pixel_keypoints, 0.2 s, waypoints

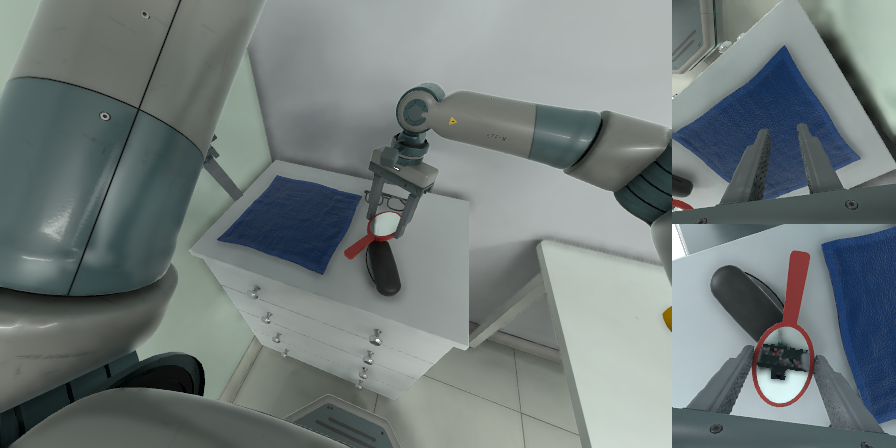R 116 -2 589, -11 76 64, -69 -53 49, 73. L -245 -81 583, 24 54 81, -65 -53 54, 33. Base. Camera 1352, 0 -68 -73

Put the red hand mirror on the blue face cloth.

R546427514544507515524475519 L361395501391446501398465497 B500500500
